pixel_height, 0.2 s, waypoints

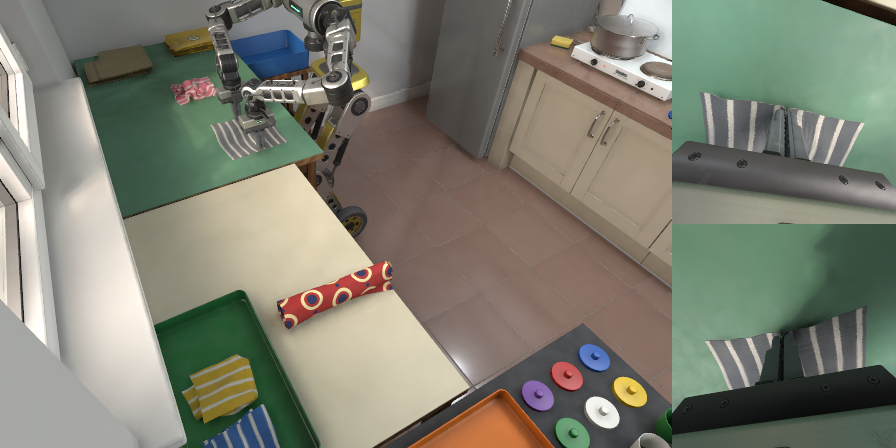R -377 897 1453, -1 100 -1, 87 1 50, 3. L -266 898 1265, -1 100 0, -87 -1 -50, 3. Base. Camera 919, 0 72 70, 100 0 0

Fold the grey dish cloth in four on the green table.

R234108052498500503503 L257137051498500503503 B500500500
